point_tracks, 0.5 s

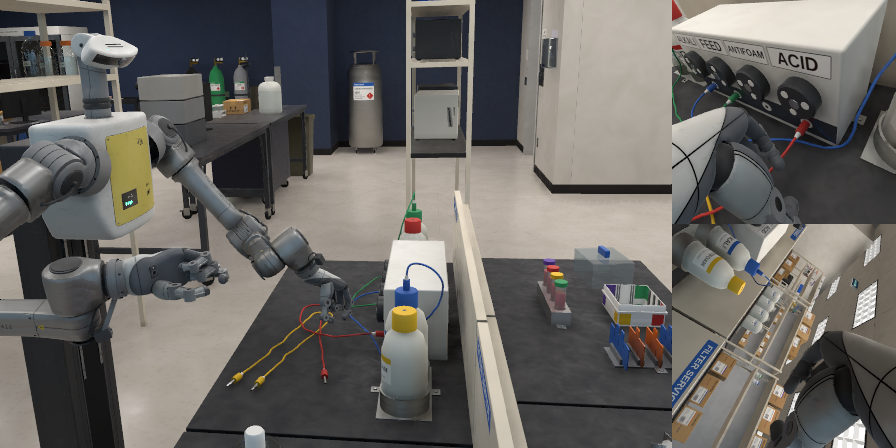R -193 99 1027, 89 12 -44, 46 -34 82, 19, tips 16 26 122, 17 75 123, 7 47 80, -11 44 71. L 6 247 1637, 16 98 -6, -67 6 -74, 19, tips 16 -26 122, 17 -75 123, 7 -47 80, -11 -43 72. Base. Camera 772, -3 -96 -27
0: (158.0, 273.2, 1.080)
1: (207.8, 289.9, 1.011)
2: (222.4, 279.7, 1.043)
3: (0.016, 0.026, 0.122)
4: (0.017, 0.075, 0.123)
5: (0.007, 0.047, 0.080)
6: (-0.011, 0.044, 0.071)
10: (329.8, 273.0, 1.645)
11: (332.2, 320.7, 1.623)
12: (342.3, 318.1, 1.651)
13: (0.016, -0.026, 0.122)
14: (0.017, -0.075, 0.123)
15: (0.007, -0.047, 0.080)
16: (-0.011, -0.043, 0.072)
base: (0.000, 0.000, 0.000)

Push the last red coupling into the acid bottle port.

0: (158.3, 273.0, 1.081)
1: (208.0, 289.7, 1.012)
2: (222.6, 279.6, 1.043)
3: (0.016, 0.027, 0.122)
10: (324.3, 278.6, 1.614)
11: (318.7, 327.0, 1.590)
12: (333.5, 326.4, 1.602)
16: (-0.011, -0.043, 0.071)
